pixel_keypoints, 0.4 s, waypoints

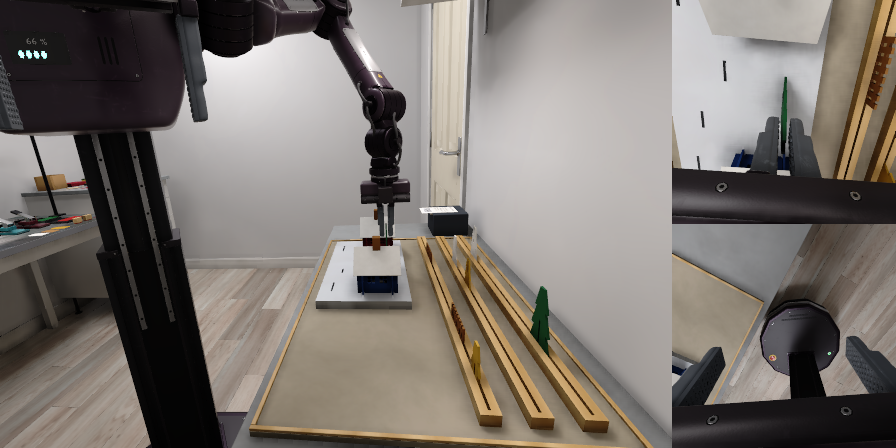R -167 -86 239, 6 96 27, -89 18 -41, 110. L 121 16 775, 7 96 27, 99 -3 -15, 9. Base. Camera 349, -7 -96 -27

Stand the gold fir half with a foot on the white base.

R228092500368323500160331500 L548413483559488482542489485
